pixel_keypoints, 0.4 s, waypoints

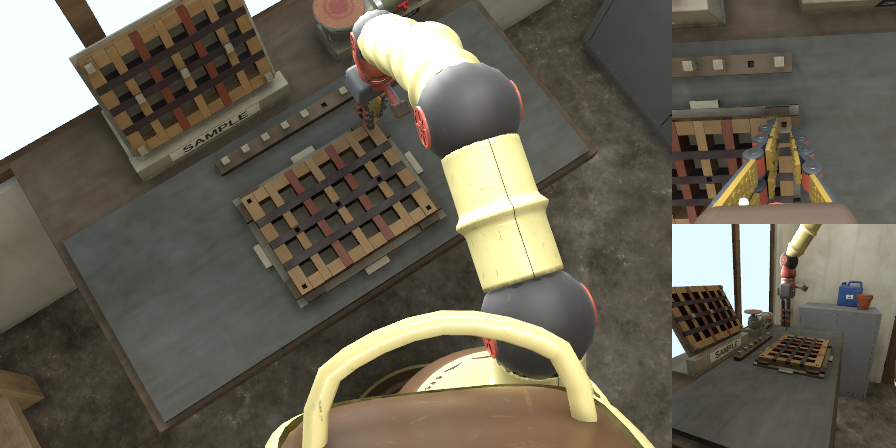R 67 -207 1482, 1 28 96, 84 -52 15, 13. Camera 1479, -1 -28 -96

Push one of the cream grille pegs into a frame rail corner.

R536298519529344518539337516
